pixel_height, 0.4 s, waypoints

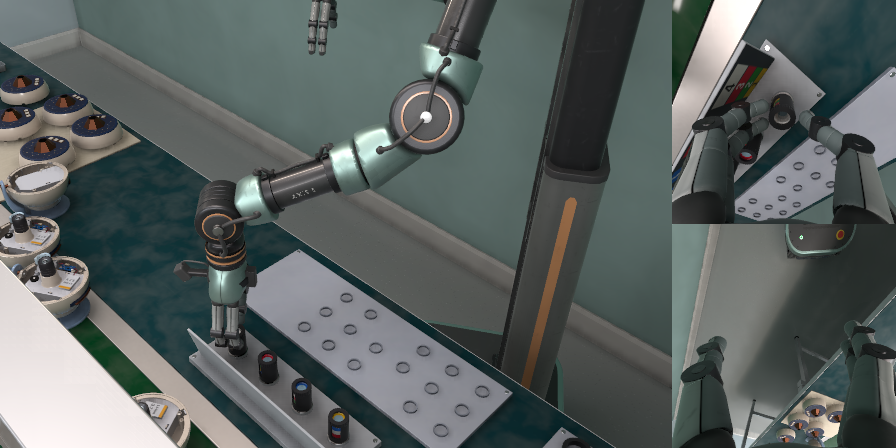R -20 627 1512, 0 100 0, -23 0 -97, 126, tips 0 -75 146, 12 74 147, -12 74 147. L -157 835 814, 1 100 0, 15 0 99, 33, tips 0 26 145, 12 -25 146, -12 -25 147. Base. Camera 893, 0 61 79, 100 -1 0

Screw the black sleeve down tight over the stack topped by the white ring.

R324033266500500500500 L234328057500390500499t500500500i500500500m500500500 B500500500
